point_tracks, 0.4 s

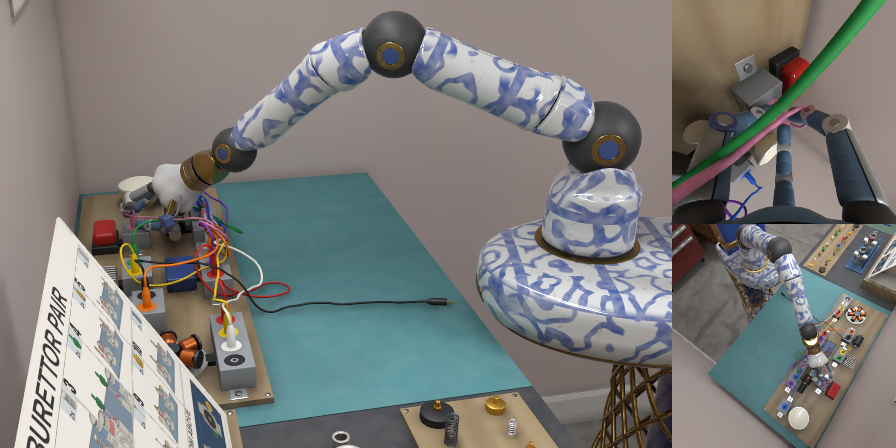R -359 -20 1477, -77 41 50, -51 -86 -8, 17, tips 0 -20 147, 12 7 146, -14 8 147. Base. Camera 1476, 1 -91 -41
0: (180.0, 183.2, 1.418)
1: (140.5, 220.9, 1.479)
2: (129.6, 203.1, 1.476)
3: (0.000, -0.020, 0.147)
4: (0.012, 0.007, 0.146)
5: (-0.014, 0.008, 0.147)
base: (0.000, 0.000, 0.000)

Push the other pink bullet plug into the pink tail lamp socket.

0: (188.5, 182.3, 1.410)
1: (149.7, 222.4, 1.471)
2: (136.1, 199.9, 1.468)
4: (0.021, 0.012, 0.147)
5: (-0.017, 0.010, 0.147)
